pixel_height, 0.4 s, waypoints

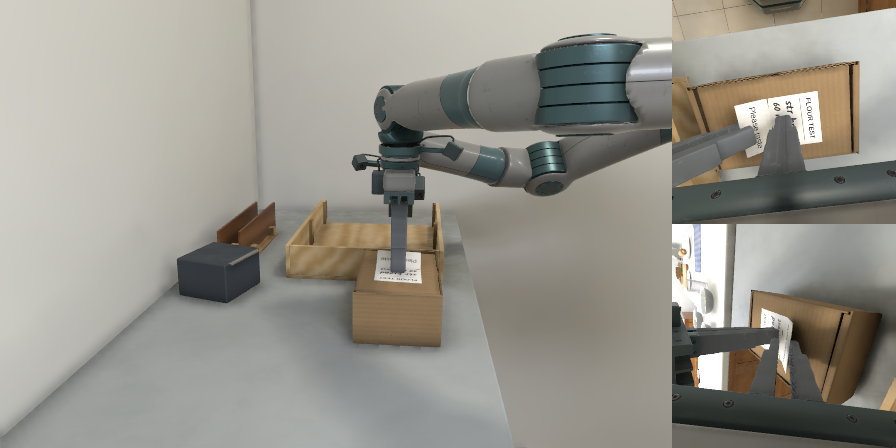R 110 306 988, -9 61 -78, 7 79 61, 15. L 102 318 933, 0 100 0, -12 0 -99, 0. Base. Camera 415, 0 26 97, 100 1 0

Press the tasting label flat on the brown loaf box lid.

R399230132500500500513 L397267090500500499504 B500500500
